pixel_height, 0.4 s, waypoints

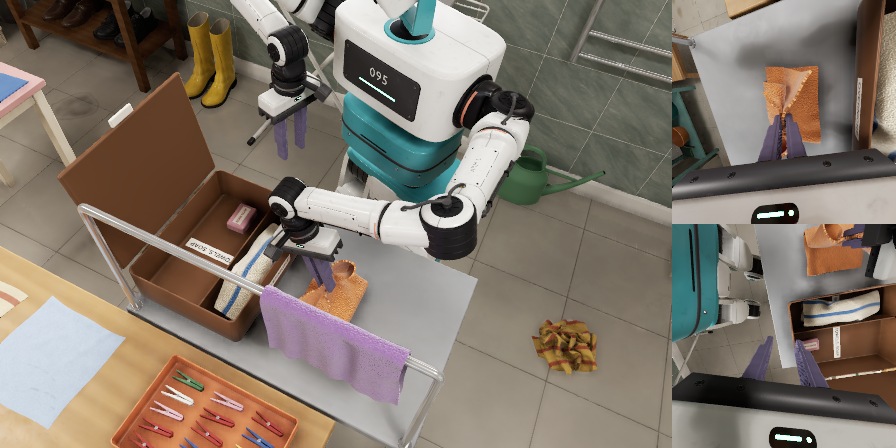R -70 819 839, -1 100 0, -70 -1 -71, 41. L 16 971 577, 29 95 -14, -85 32 42, 8. Base. Camera 1066, 3 79 61, 100 -4 0

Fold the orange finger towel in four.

R290147247500500500500 L315285069494501488498 B500500500
